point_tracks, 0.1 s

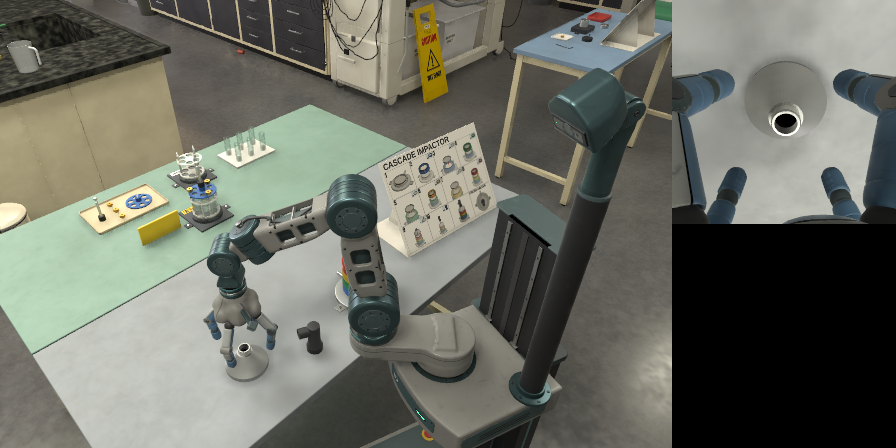R -220 272 1248, 3 80 60, -97 -13 21, 115, tips 0 -67 157, 67 0 158, 0 67 158, -67 0 158. Base. Camera 1063, -2 -80 -61
0: (235.0, 301.8, 1.176)
1: (268.9, 342.6, 1.234)
2: (216.0, 332.7, 1.262)
3: (0.000, -0.067, 0.157)
4: (0.067, 0.000, 0.158)
5: (0.000, 0.067, 0.158)
6: (-0.067, 0.000, 0.158)
base: (0.000, 0.000, 0.000)

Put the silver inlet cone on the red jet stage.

0: (235.0, 303.2, 1.179)
1: (266.2, 343.3, 1.239)
2: (218.5, 334.4, 1.265)
3: (0.000, -0.054, 0.157)
4: (0.055, 0.000, 0.158)
5: (0.000, 0.056, 0.158)
6: (-0.056, 0.000, 0.158)
